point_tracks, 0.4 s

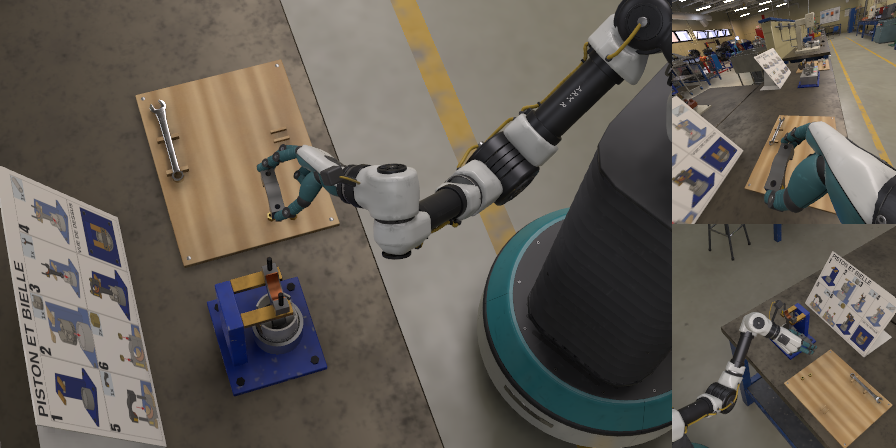R -95 -50 1759, -72 47 51, -27 -87 41, 72, tips 15 7 125, 23 94 127, 6 93 125, -10 43 56, -22 41 51. Base. Camera 1751, 3 -44 -90
0: (329.4, 153.2, 1.698)
1: (281.8, 216.6, 1.740)
2: (267.4, 166.6, 1.778)
3: (0.015, 0.007, 0.125)
4: (0.023, 0.094, 0.127)
5: (0.006, 0.093, 0.125)
6: (-0.010, 0.043, 0.056)
7: (-0.022, 0.041, 0.051)
base: (0.000, 0.000, 0.000)

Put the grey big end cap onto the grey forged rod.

0: (329.1, 175.3, 1.607)
1: (278.6, 238.6, 1.651)
2: (264.5, 194.2, 1.683)
3: (0.016, 0.021, 0.124)
4: (0.023, 0.093, 0.127)
5: (0.006, 0.079, 0.124)
6: (-0.010, 0.043, 0.055)
7: (-0.021, 0.041, 0.052)
base: (0.000, 0.000, 0.001)
